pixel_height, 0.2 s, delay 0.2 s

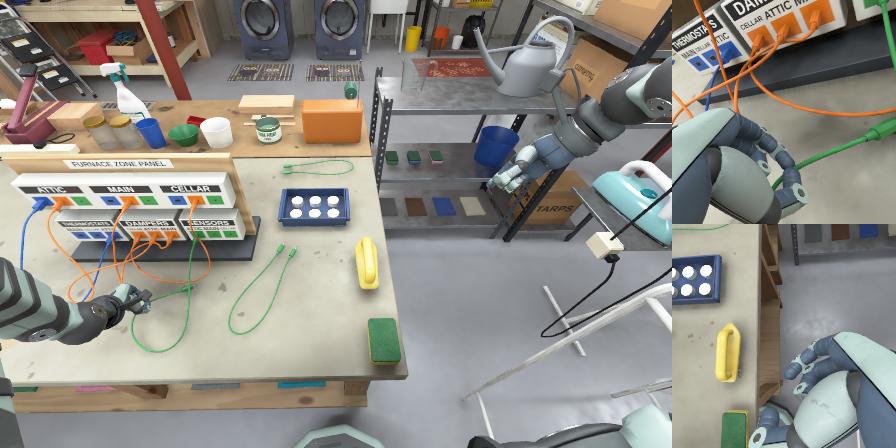R 269 325 373, -76 57 -31, 28 72 64, 20, tips 14 17 91, 14 62 92, 5 37 62, -8 34 55. L -455 638 302, 22 96 19, 67 -1 -74, 0, tips 15 -31 91, 16 -43 92, 6 -37 56, -8 -35 50. Base. Head -8 49. Camera 676, 0 75 66, 100 0 0

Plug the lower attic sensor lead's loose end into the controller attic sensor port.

R489185351500500500501t500500500i500500500m500500500r500500501 L140307036500500500501t500496498i501505497m500500500r500500500 B500500500
